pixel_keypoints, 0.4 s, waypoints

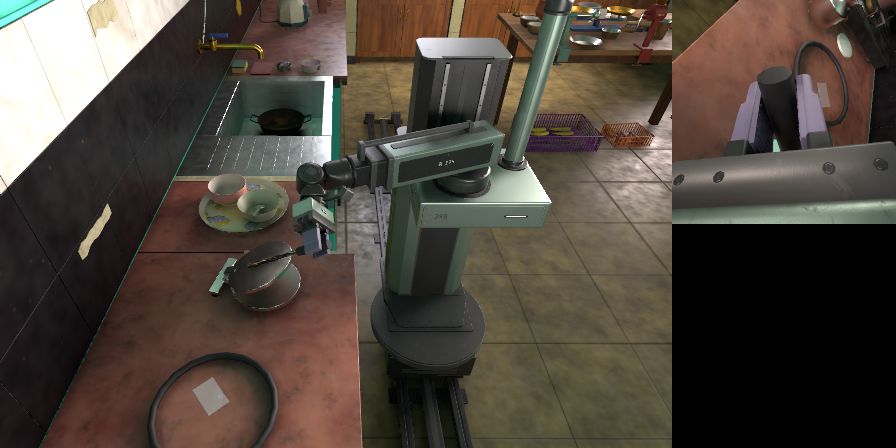R -42 56 975, 11 87 -47, -52 -36 -78, 22. Base. Camera 840, 0 -76 -65

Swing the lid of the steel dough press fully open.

R457447504468507470448489472 B500500500
